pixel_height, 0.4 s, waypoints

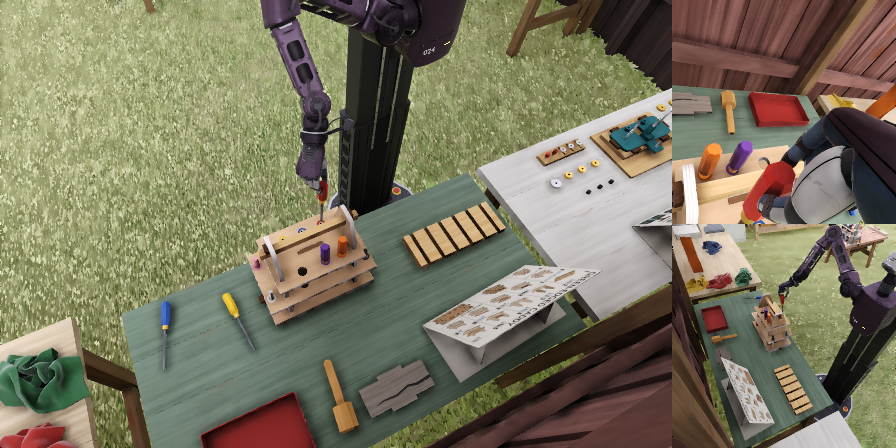R -25 869 603, 19 98 -7, -32 -1 -95, 12, tips 13 22 104, 12 54 106, 6 38 53, -8 36 47, -18 35 43. Base. Camera 1300, 1 87 50, 100 -1 0

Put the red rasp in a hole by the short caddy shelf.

R320189422500500500488t501513497i502486496m500500501r500500500l500500500 B500500500
